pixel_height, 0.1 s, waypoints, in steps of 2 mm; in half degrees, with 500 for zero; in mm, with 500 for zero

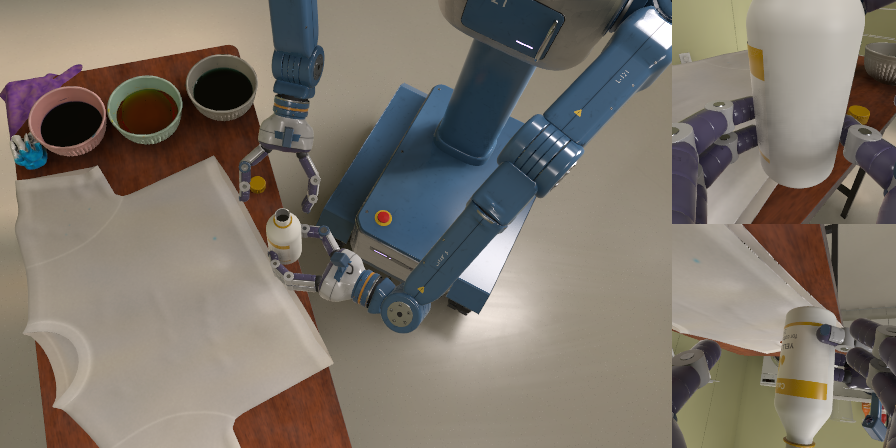R -32 1037 521, -14 67 -73, 99 13 -6, 92, tips 0 -55 145, 12 54 146, -12 54 146. L -15 1065 437, -87 14 48, 49 3 87, 49, tips 0 44 145, 12 -23 146, -12 -22 146. Camera 1886, 6 91 42, 100 -7 0

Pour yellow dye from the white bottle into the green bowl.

R282193439479505494501t500498500i500501500m500501500 L283248411500500500485t500467492i500528488m500525491
